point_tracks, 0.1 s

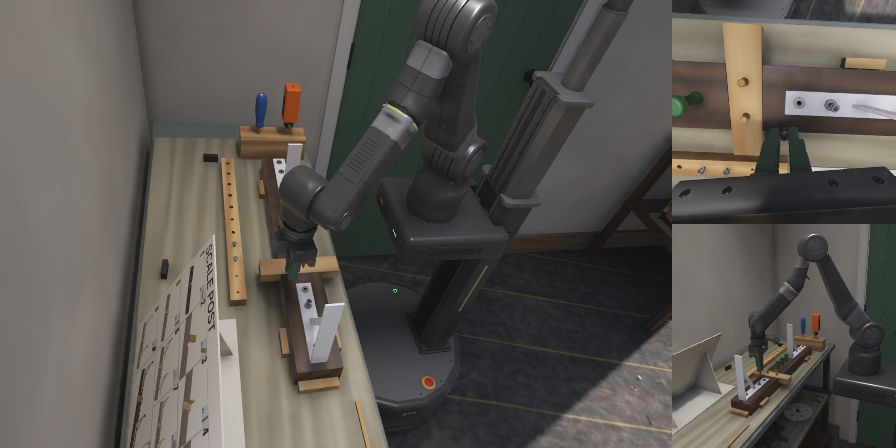R -94 99 978, -17 70 69, 33 70 -63, 10. Base. Camera 871, 17 -70 -69
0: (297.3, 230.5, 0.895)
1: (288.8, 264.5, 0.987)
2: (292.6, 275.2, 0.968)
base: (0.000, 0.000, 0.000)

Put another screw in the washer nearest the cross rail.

0: (311.7, 235.8, 0.892)
1: (302.6, 271.2, 0.981)
2: (305.4, 278.5, 0.968)
